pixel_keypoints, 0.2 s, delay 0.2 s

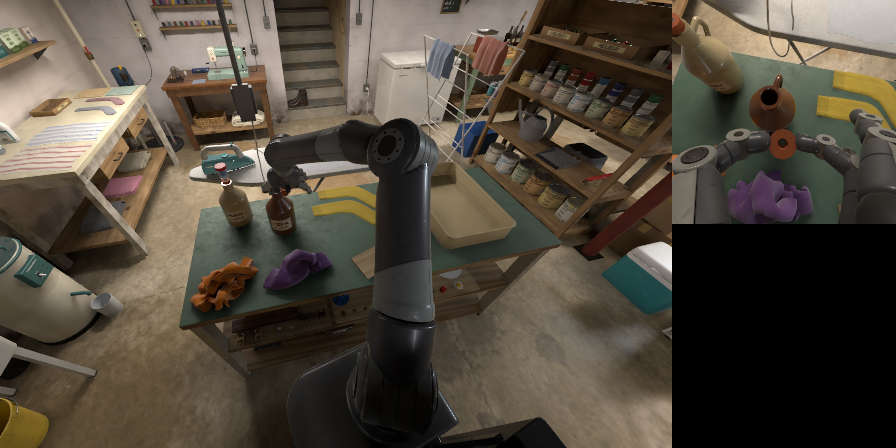R -203 -136 986, -17 25 95, 93 -27 24, 26, tips 0 -28 157, 30 94 177, 0 22 159, -30 94 177. Camera 899, 0 -68 -73

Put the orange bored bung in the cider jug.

R441428524438449521446446519t500506497i500500500m500490496r500500500
